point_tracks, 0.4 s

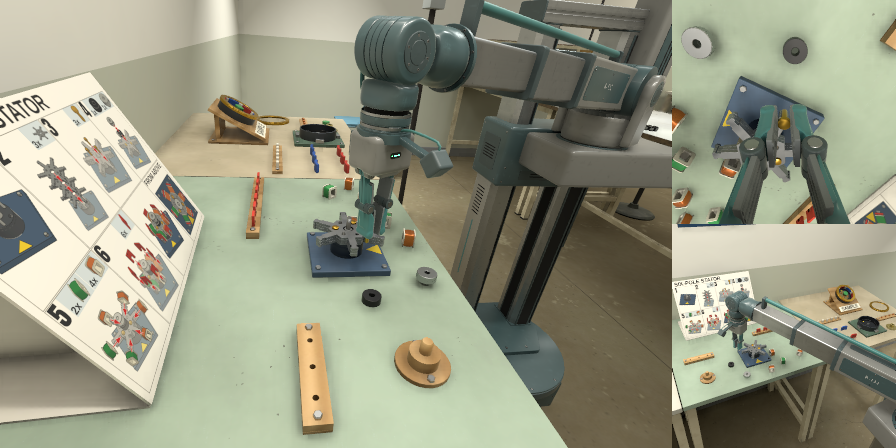R 51 1 529, -7 88 46, -79 23 -57, 10. Camera 1204, 7 -88 -47
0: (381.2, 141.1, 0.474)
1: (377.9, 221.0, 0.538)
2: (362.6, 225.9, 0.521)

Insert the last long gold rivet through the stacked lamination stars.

0: (369.2, 139.5, 0.536)
1: (365.1, 211.9, 0.598)
2: (355.8, 214.6, 0.586)
